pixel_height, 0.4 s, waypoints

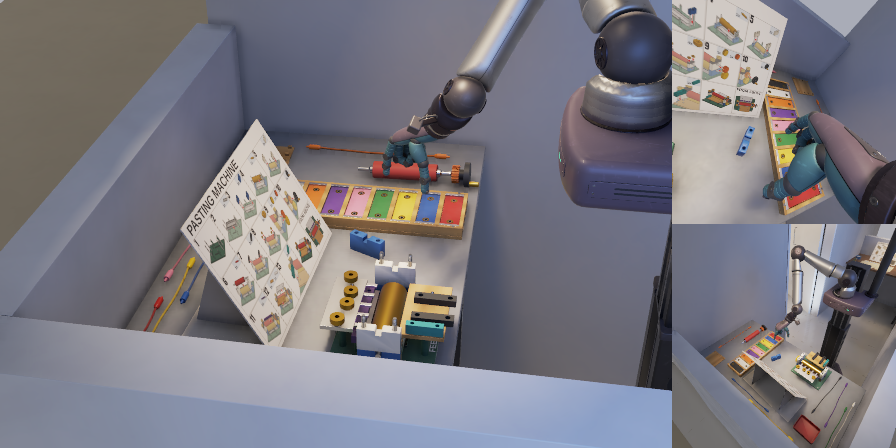R 111 977 1673, -6 100 -5, -70 0 72, 60, tips 14 -5 124, 15 98 125, 6 43 74, -10 40 66, -22 39 59. Base. Camera 1156, -1 54 84, 100 3 0

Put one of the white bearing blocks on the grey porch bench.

R397196228496443502499t500500500i500500500m500500499l500500499 B500500500
